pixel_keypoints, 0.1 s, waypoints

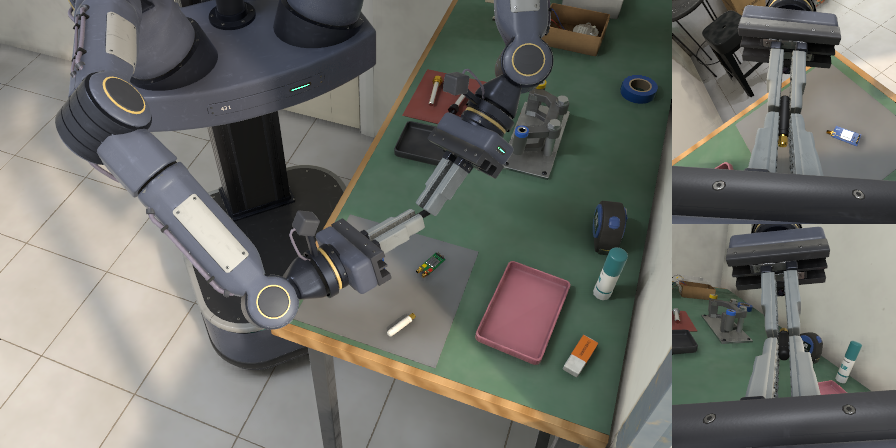R 103 -3 942, 85 -47 26, 46 39 -80, 9. L 129 -29 945, -55 83 8, -46 -39 80, 9. Camera 863, -5 -65 -76

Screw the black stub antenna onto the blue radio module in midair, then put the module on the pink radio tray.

R500559499569491496577500504 L642358500580456513605479487
